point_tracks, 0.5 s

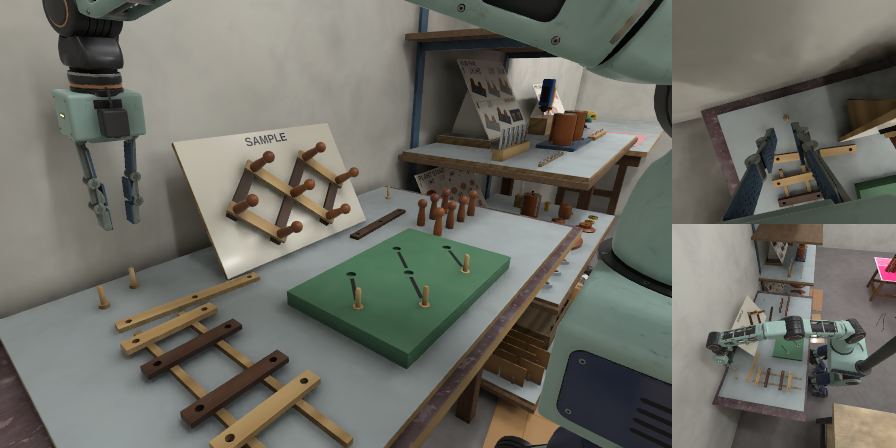R -342 -18 610, -8 90 42, 66 -26 70, 29. Base. Camera 1073, 0 -93 -36
0: (104.4, 135.0, 0.560)
1: (100.4, 215.2, 0.593)
2: (133.2, 207.7, 0.627)
base: (0.000, 0.000, 0.000)

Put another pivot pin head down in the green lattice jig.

0: (114.5, 183.0, 0.592)
1: (109.6, 256.4, 0.625)
2: (140.3, 247.2, 0.659)
